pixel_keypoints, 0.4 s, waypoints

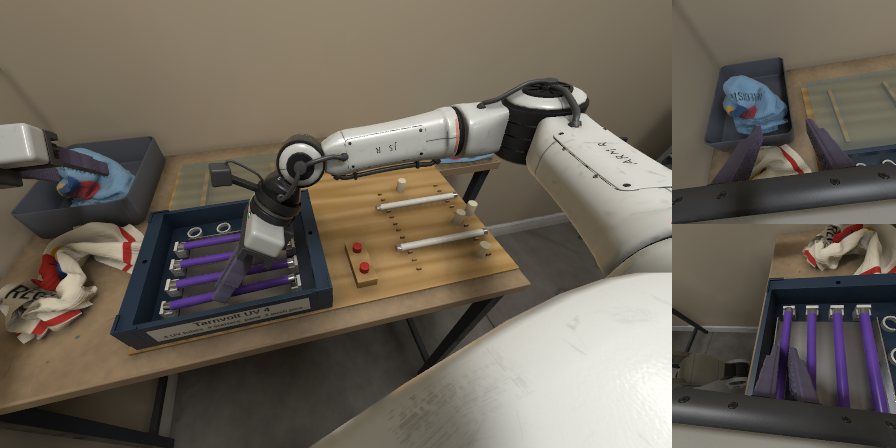R -189 110 450, -55 76 34, -21 -53 83, 14. L -469 -95 483, -16 -2 99, 97 -17 16, 70. Base. Head -28 47. Camera 1272, 0 -68 -73

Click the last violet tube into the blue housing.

R425526530390607534391595507 L171397500 E500500
